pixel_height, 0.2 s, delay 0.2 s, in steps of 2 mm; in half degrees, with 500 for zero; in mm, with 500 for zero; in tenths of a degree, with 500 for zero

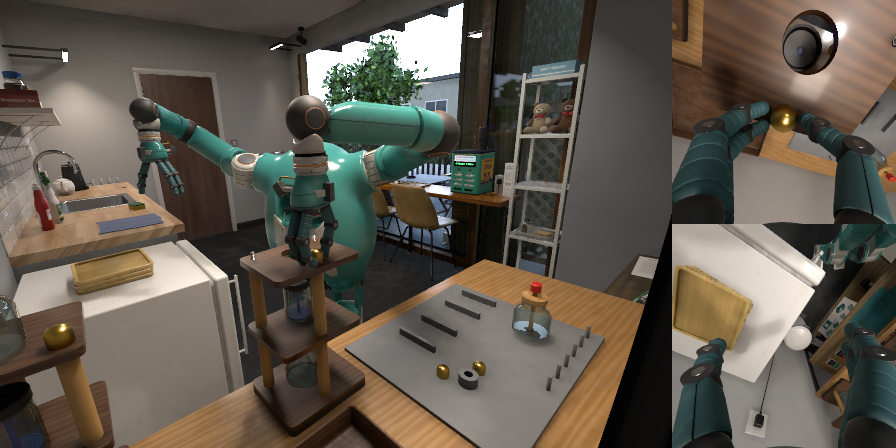R -557 158 1002, -1 100 0, 95 1 -31, 126, tips 0 -75 146, 12 74 147, -12 74 147. L -46 217 553, 0 100 0, 55 0 84, 33, tips 0 25 145, 12 -24 146, -12 -24 146. Base. Camera 1315, -1 28 96, 100 5 0

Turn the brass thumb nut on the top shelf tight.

R159189579 L315252549501399500501t500500500i500500500m500500500 B500500500
